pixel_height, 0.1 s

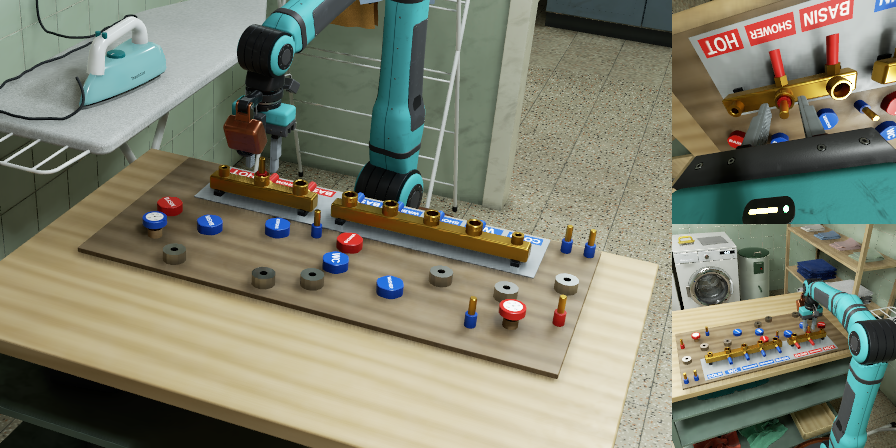R -88 905 1871, 0 100 0, 93 0 -36, 38. Base. Camera 1004, 3 48 88, 100 -6 0

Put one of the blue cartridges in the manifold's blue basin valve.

R263150125 B500500500
